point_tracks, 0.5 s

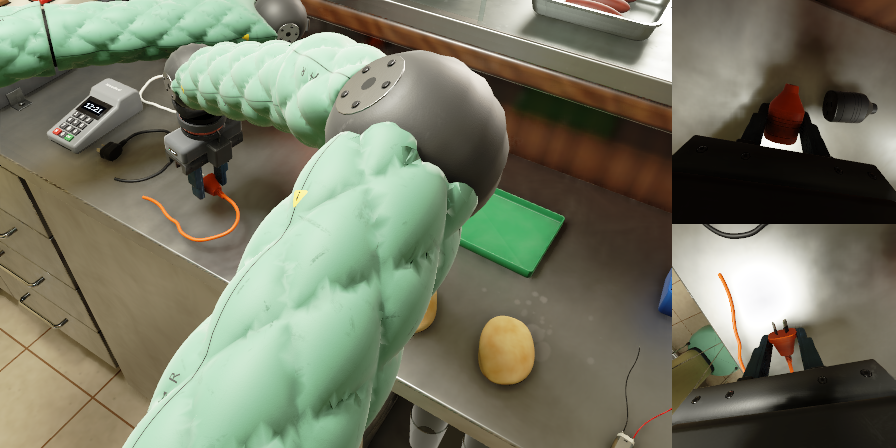R -205 -65 962, -9 64 77, 67 -53 52, 35. L -69 -213 1123, 10 54 83, 87 36 -34, 41. Camera 698, 0 -69 -72
0: (202.2, 126.0, 0.870)
1: (195.1, 191.1, 0.948)
2: (221.5, 174.3, 0.976)
10: (287.8, 60.9, 1.023)
11: (312.3, 114.8, 1.112)
12: (284.9, 105.2, 1.133)

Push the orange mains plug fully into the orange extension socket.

0: (221.9, 98.1, 0.840)
1: (192.1, 163.7, 0.904)
2: (214.5, 155.1, 0.935)
10: (272.8, 40.9, 0.966)
11: (307.6, 93.7, 1.055)
12: (283.6, 88.7, 1.077)
